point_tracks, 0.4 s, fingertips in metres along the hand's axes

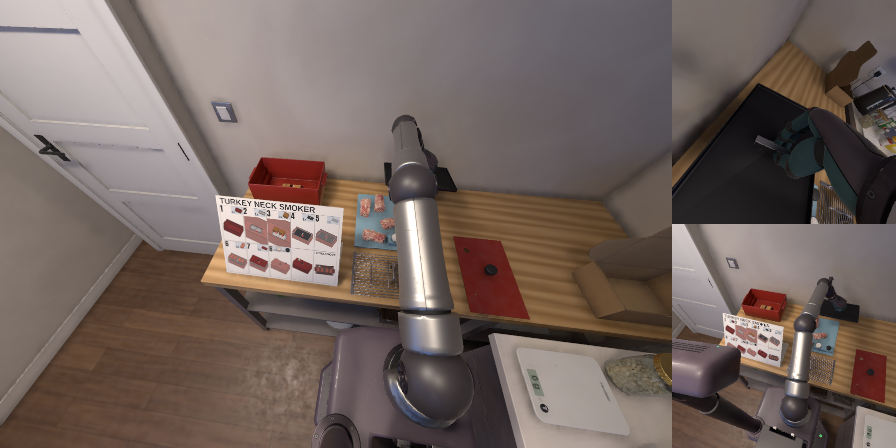R 338 -197 900, 1 56 83, 99 11 -9, 5, tips 15 34 124, 24 54 126, 7 54 125, -10 43 56, -22 42 50. Base. Camera 792, 0 -60 -80
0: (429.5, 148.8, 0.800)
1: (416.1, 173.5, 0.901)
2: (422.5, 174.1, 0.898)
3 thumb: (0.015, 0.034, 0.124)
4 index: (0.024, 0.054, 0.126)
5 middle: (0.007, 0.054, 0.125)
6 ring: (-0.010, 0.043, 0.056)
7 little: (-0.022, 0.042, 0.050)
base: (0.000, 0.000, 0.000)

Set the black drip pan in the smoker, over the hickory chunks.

0: (430.2, 148.7, 0.799)
1: (417.4, 173.4, 0.900)
2: (422.5, 173.9, 0.898)
3 thumb: (0.023, 0.081, 0.092)
4 index: (0.017, 0.028, 0.111)
5 middle: (0.004, 0.030, 0.108)
6 ring: (-0.010, 0.043, 0.055)
7 little: (-0.021, 0.042, 0.050)
base: (0.000, 0.021, 0.000)
